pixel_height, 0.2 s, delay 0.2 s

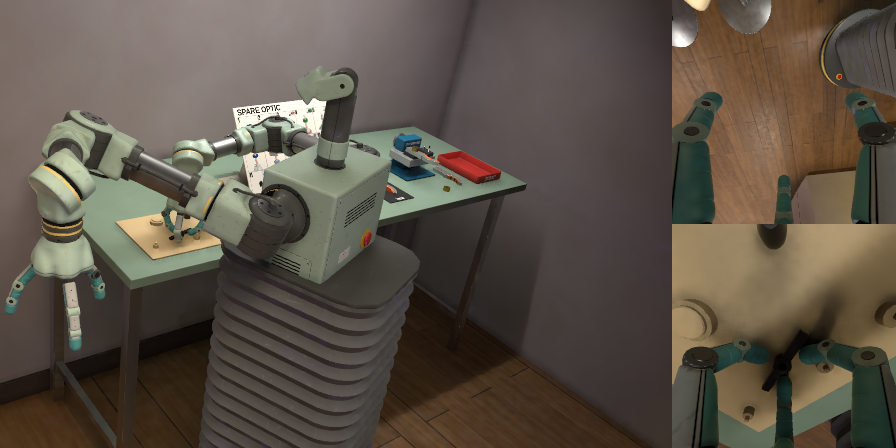R -262 987 1748, 0 100 0, 85 0 -52, 36, tips 0 -26 133, 23 13 132, -22 13 132. L -328 731 978, 0 100 0, 47 0 88, 142, tips 0 82 147, 71 -41 147, -71 -41 147. Base. Camera 987, 8 45 89, 98 -18 0

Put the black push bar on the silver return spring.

R180235000500500500489t500506500i495497500m505497500 L061312257 B500500500
